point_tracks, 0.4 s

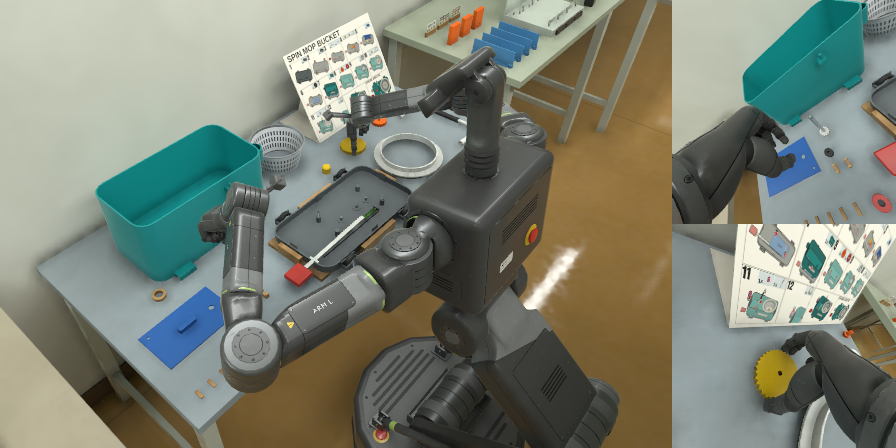R 56 -268 1861, 0 71 71, -6 -71 71, 84, tips 15 -2 124, 24 94 125, 6 98 125, -10 40 66, -22 39 60. L -238 42 1262, 0 71 71, 76 46 -46, 8, tips 15 -31 124, 15 -64 126, 7 -44 74, -10 -40 66, -21 -39 59. Base. Camera 1848, 0 -71 -71
0: (352.8, 110.7, 1.776)
1: (353.3, 151.3, 1.824)
2: (350.7, 132.3, 1.897)
3: (0.015, -0.002, 0.124)
4: (0.024, 0.094, 0.125)
5: (0.006, 0.098, 0.125)
6: (-0.010, 0.040, 0.066)
7: (-0.022, 0.039, 0.060)
10: (220.6, 202.6, 1.177)
11: (232.7, 244.9, 1.256)
12: (224.2, 238.9, 1.269)
13: (0.015, -0.031, 0.124)
14: (0.015, -0.064, 0.126)
15: (0.007, -0.044, 0.074)
16: (-0.010, -0.040, 0.066)
17: (-0.021, -0.039, 0.059)
base: (0.000, 0.000, 0.000)

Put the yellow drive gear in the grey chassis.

0: (352.8, 111.4, 1.778)
1: (353.2, 151.1, 1.829)
2: (350.8, 133.5, 1.897)
3: (0.015, 0.000, 0.124)
4: (0.024, 0.093, 0.125)
5: (0.006, 0.089, 0.125)
6: (-0.010, 0.040, 0.067)
10: (220.6, 202.7, 1.178)
11: (232.8, 244.9, 1.256)
12: (224.2, 238.9, 1.269)
13: (0.015, -0.030, 0.125)
14: (0.015, -0.062, 0.126)
16: (-0.010, -0.041, 0.066)
17: (-0.021, -0.040, 0.059)
